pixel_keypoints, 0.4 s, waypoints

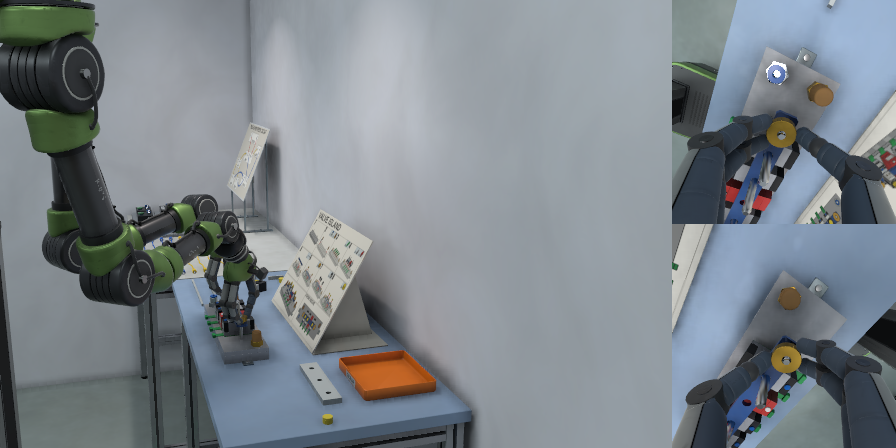R -223 215 1707, 1 98 20, -54 17 -82, 23, tips 0 -20 145, 12 21 147, -12 21 147. L -288 171 1912, 1 98 21, 80 -13 58, 24, tips 0 20 145, 12 -20 147, -12 -21 147. Base. Camera 1453, 0 -98 -21

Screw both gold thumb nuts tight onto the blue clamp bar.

R404561500409632495401636504t500515494i500489496m500486496 L390529501395593497387596503t500482492i500516494m500515495 B500501500
